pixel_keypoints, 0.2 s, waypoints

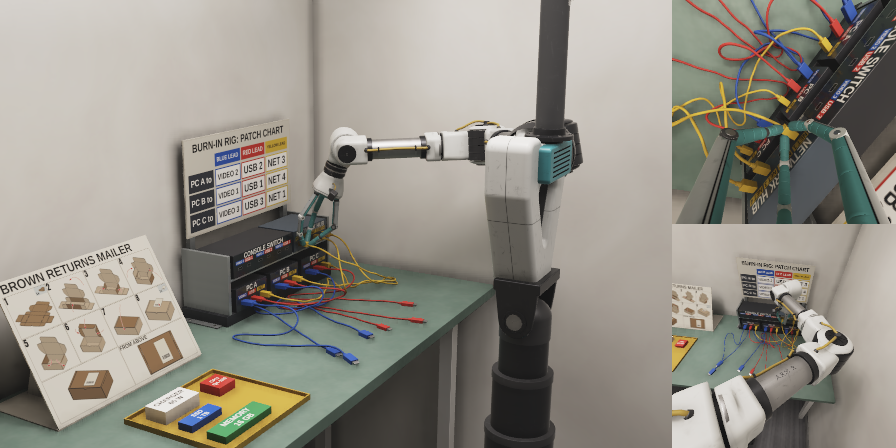R -76 48 2378, -34 89 31, -86 -42 27, 8, tips 0 -7 200, 13 6 202, -8 6 200. Base. Camera 781, 0 -97 -25

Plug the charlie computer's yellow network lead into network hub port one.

R485466501476529500464520501t500515495i474493490m515505496 B500499500
